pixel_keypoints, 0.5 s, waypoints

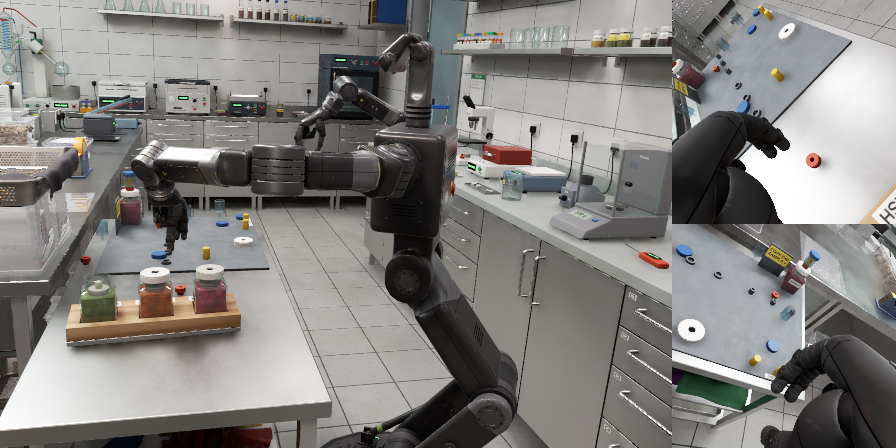R -84 -248 1963, -5 96 26, -100 -6 4, 30, tips 15 25 125, 24 69 126, 6 69 125, -10 40 66, -21 39 60. L -368 36 1376, -5 96 26, 2 26 -97, 78, tips 15 0 125, 24 -93 126, 6 -94 125, -10 -40 66, -21 -39 60. Base. Camera 585, 5 -96 -26

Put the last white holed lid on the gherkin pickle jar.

R475331501482387500464385501t500500500i500500500m500500500r500501499l500500500 L368439632375513641361499618t500500500i500499500m500500500r500500500l500500500 B500500500
